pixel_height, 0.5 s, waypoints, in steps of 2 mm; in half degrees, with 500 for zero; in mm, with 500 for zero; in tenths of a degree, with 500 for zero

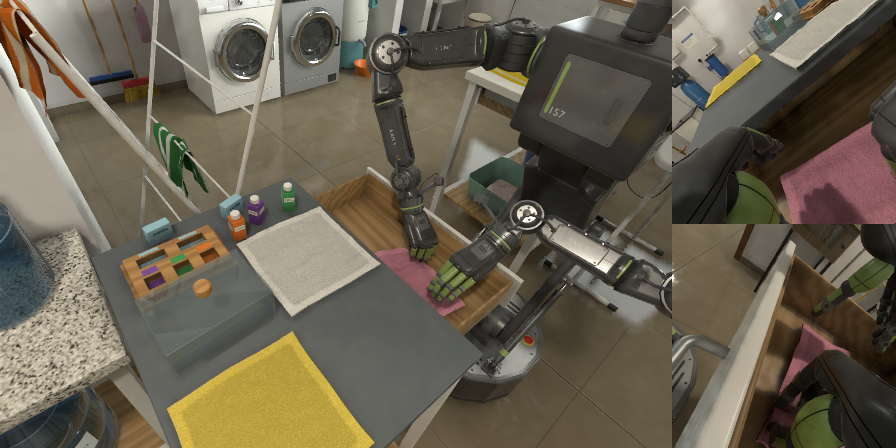R 274 755 669, 0 100 1, 47 0 -88, 7, tips 15 30 125, 16 59 126, 6 43 74, -10 40 66, -21 39 60. L 309 689 528, -20 98 -6, 84 20 51, 96, tips 15 11 124, 21 -104 125, 4 -104 126, -12 -105 122, -28 -100 105. Base. Camera 1495, 4 70 72, 100 -6 0

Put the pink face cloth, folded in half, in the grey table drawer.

R419256369500500500493t501516496i503481495m500500499r500500499l500500500 L448282403t501499500i500500500m500501500r500500500l499497498 B500500500
